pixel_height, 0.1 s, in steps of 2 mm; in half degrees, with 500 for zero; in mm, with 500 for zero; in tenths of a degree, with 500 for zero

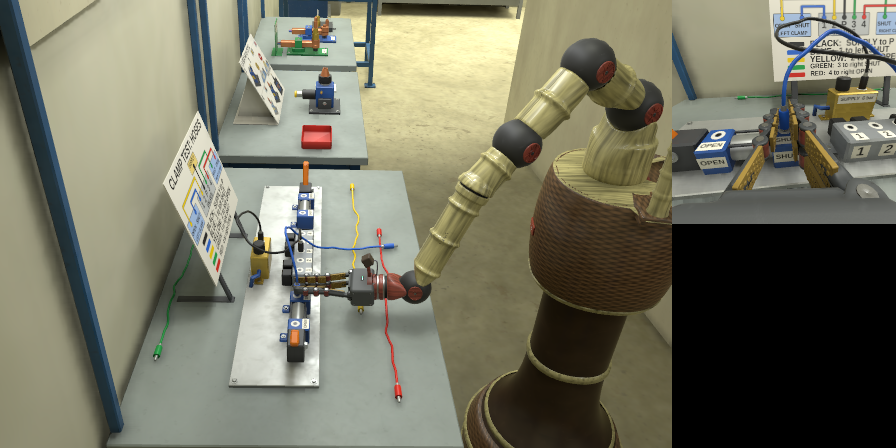R -60 943 1174, -99 8 7, 7 -1 100, 14. Base. Camera 1880, 1 54 84, 100 -3 0

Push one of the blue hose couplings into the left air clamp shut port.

R302289463499499498486 B500500500
